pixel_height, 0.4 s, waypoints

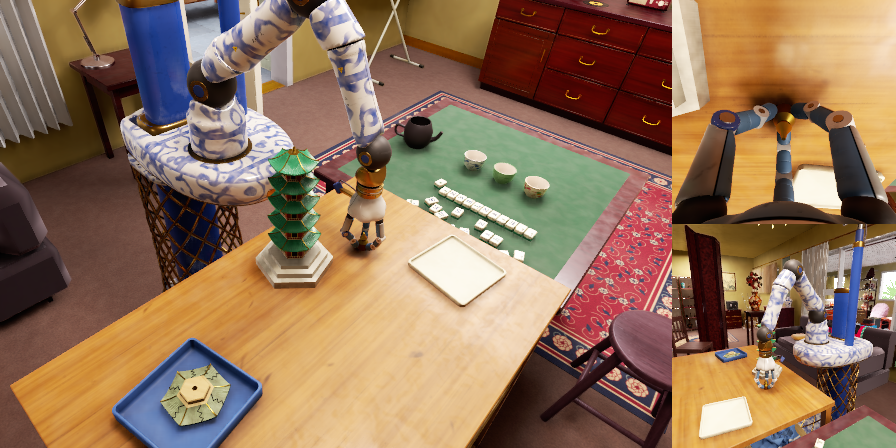R 106 737 812, 0 100 0, 95 0 31, 20, tips 0 -17 146, 15 9 146, -17 9 146. Base. Camera 757, 3 64 76, 100 -5 0

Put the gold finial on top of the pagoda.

R364226066500500500485t500505498i492496496m507496497 B500500500
